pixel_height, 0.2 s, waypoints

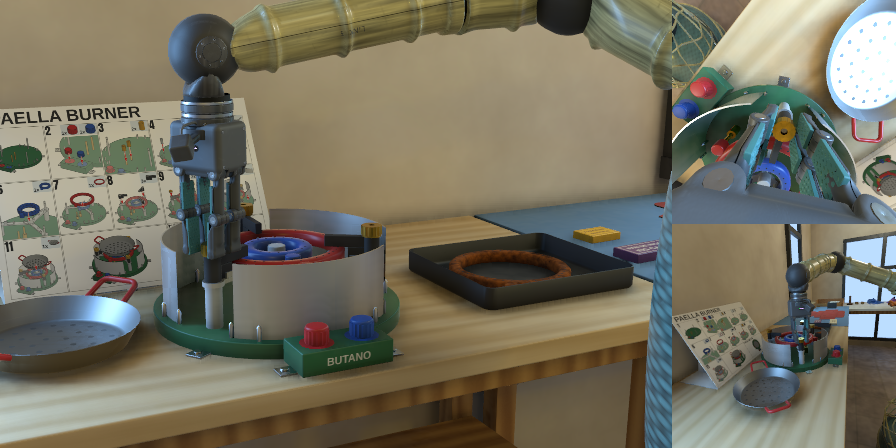R -155 290 1118, 0 100 0, -82 0 57, 27. Base. Camera 406, 0 24 97, 100 0 0

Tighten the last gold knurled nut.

R211237116500500500473 B500500500
